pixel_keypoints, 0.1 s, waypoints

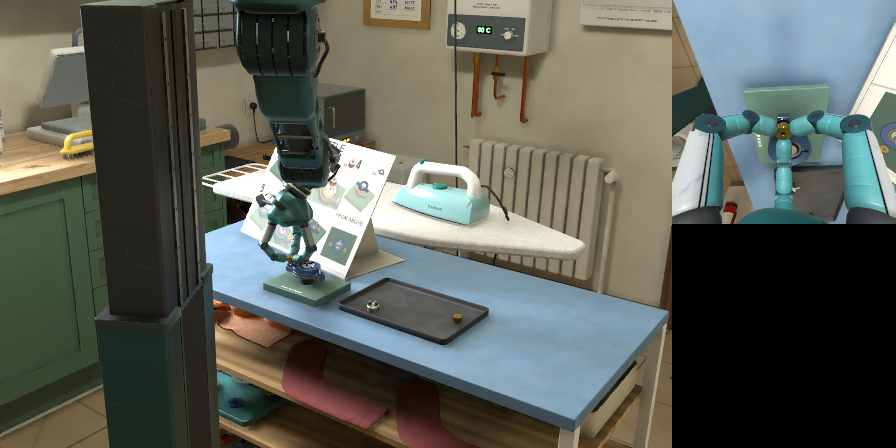R -98 81 1703, -1 95 32, 95 -10 31, 17, tips 0 -18 136, 14 8 136, -14 8 136. Base. Camera 691, 1 -95 -32

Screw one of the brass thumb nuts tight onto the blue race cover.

R454476500450554503460553497t500502499i497498499m503498500 B501500500
